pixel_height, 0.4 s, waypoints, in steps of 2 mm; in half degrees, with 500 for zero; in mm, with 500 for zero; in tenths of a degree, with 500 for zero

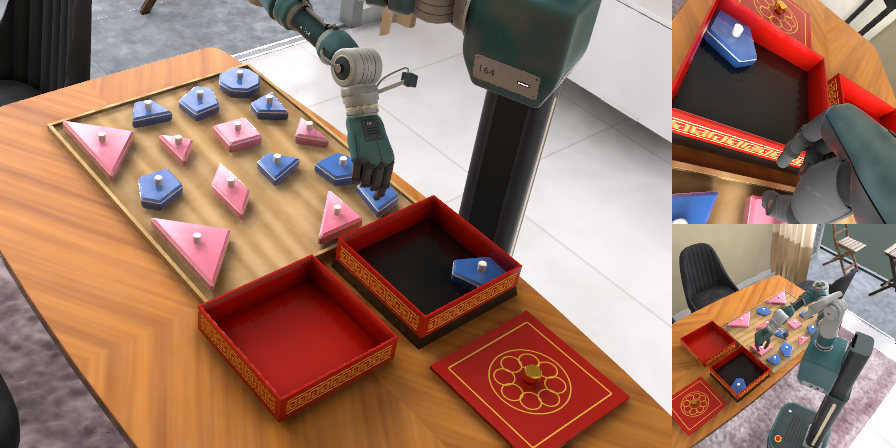R 168 1063 1364, -1 100 -1, 35 -1 -94, 13, tips 15 27 125, 15 67 126, 7 43 74, -10 40 66, -21 40 59. Base. Camera 1909, 6 65 76, 100 -9 0

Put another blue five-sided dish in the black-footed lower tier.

R345141416501443501499t500500500i500499500m500499499r500500499l500500500 B500500500
